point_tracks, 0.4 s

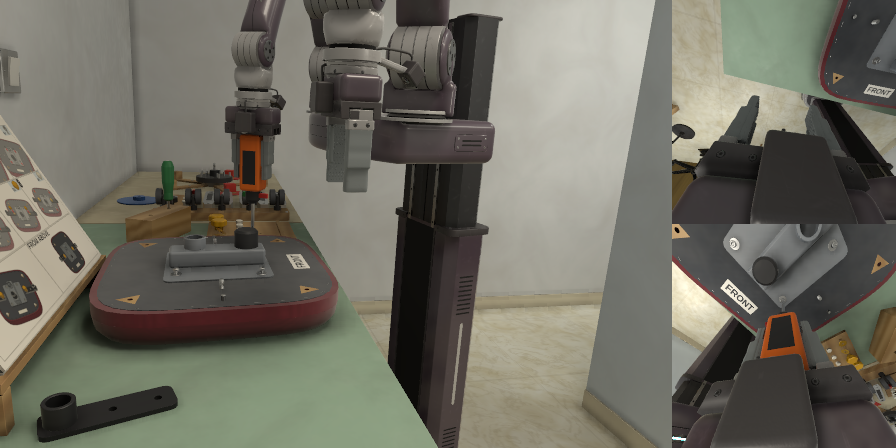R -161 -101 971, -5 97 25, -97 -11 23, 46. L 12 -59 630, -5 97 24, -27 -24 93, 68. Base. Camera 1156, 4 -97 -23
0: (252.2, 107.5, 0.941)
1: (267.8, 172.3, 0.964)
2: (236.1, 169.4, 0.979)
10: (349.9, 77.2, 0.602)
11: (335.5, 171.2, 0.671)
12: (355.6, 181.9, 0.589)
base: (0.000, 0.000, 0.000)

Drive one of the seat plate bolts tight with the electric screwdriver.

0: (252.6, 108.3, 0.941)
1: (265.7, 172.8, 0.965)
2: (238.6, 170.3, 0.978)
10: (350.1, 77.2, 0.602)
11: (335.7, 171.2, 0.671)
12: (355.9, 181.7, 0.589)
